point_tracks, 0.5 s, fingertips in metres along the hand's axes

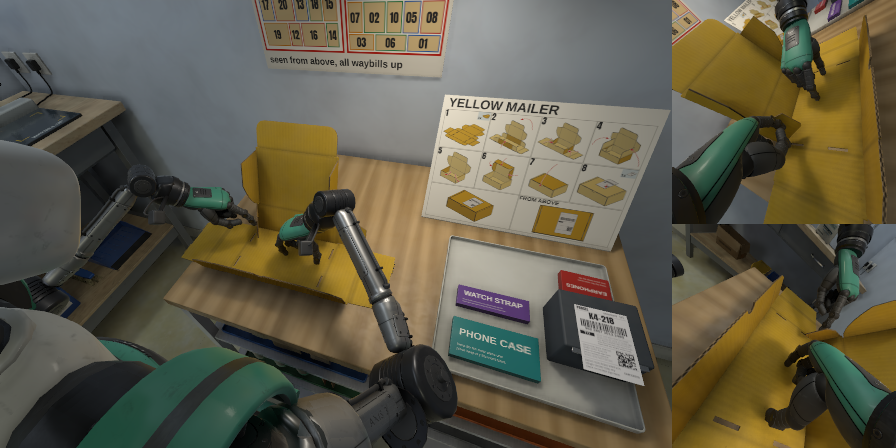R -88 79 752, 9 67 73, -93 -21 31, 47, tips 14 4 123, 15 89 124, 6 43 74, -10 40 66, -22 39 59. L -272 8 788, 15 64 75, -93 35 -12, 0, tips 33 -78 95, 29 -108 122, 5 -40 64, -10 -38 59, -22 -37 55. Base. Camera 1392, -9 -67 -73
0: (289.4, 222.0, 0.664)
1: (311.6, 258.5, 0.742)
2: (287.2, 251.8, 0.762)
3 thumb: (0.014, 0.004, 0.123)
4 index: (0.015, 0.089, 0.124)
5 middle: (0.006, 0.043, 0.074)
6 ring: (-0.010, 0.040, 0.066)
7 little: (-0.022, 0.039, 0.059)
10: (207.2, 192.7, 0.698)
11: (225.2, 227.6, 0.787)
12: (232.7, 224.8, 0.789)
13 thumb: (0.033, -0.078, 0.095)
14 index: (0.029, -0.108, 0.122)
15 middle: (0.005, -0.040, 0.064)
16 ring: (-0.010, -0.038, 0.059)
17 little: (-0.022, -0.037, 0.055)
base: (0.000, 0.000, 0.000)

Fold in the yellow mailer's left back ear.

0: (291.3, 226.4, 0.676)
1: (313.0, 262.3, 0.753)
2: (288.8, 255.6, 0.774)
3 thumb: (0.014, 0.006, 0.123)
4 index: (0.015, 0.091, 0.124)
7 little: (-0.021, 0.039, 0.059)
10: (227.8, 196.6, 0.714)
11: (246.9, 228.3, 0.806)
12: (253.4, 223.9, 0.810)
14 index: (0.030, -0.110, 0.121)
15 middle: (0.005, -0.040, 0.065)
16 ring: (-0.010, -0.037, 0.059)
17 little: (-0.021, -0.037, 0.055)
